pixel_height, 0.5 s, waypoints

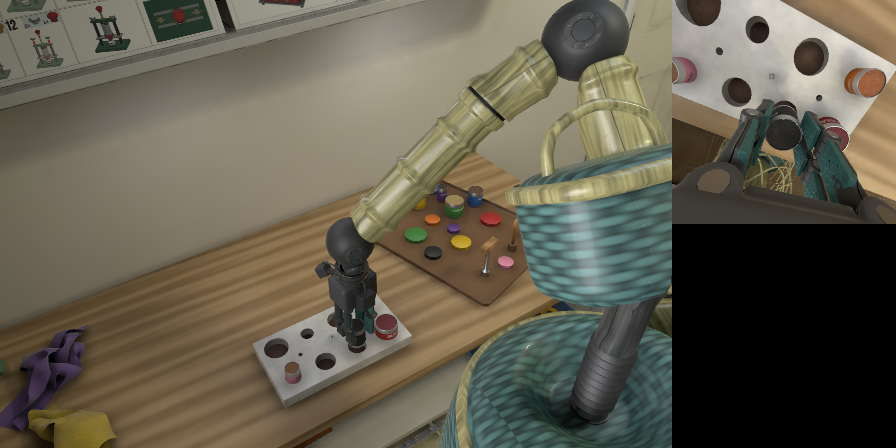R -18 856 727, 0 100 0, 80 0 60, 35. Camera 949, -4 63 78, 100 7 0

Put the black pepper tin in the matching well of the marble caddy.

R354331073500500500491
